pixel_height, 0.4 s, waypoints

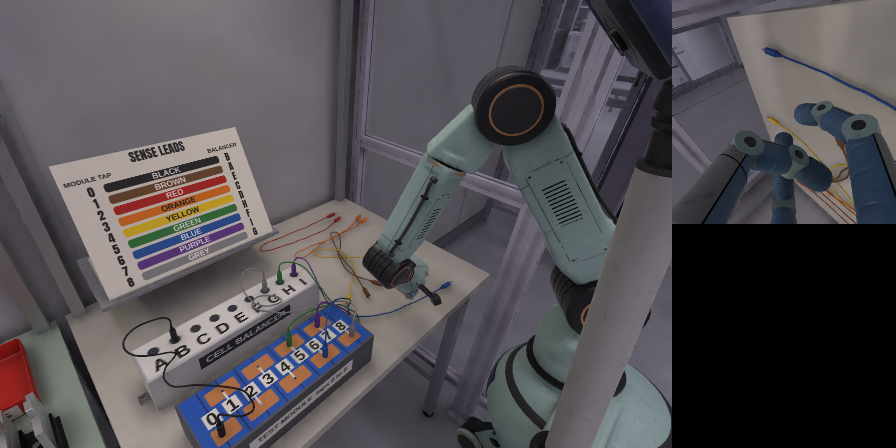R 228 614 708, 46 66 60, -85 51 9, 28, tips 0 28 102, 16 9 146, -17 9 146. Base. Camera 742, 2 54 84, 100 -3 0

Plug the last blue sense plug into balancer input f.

R432275084464477462499t500500500i501500500m500500500
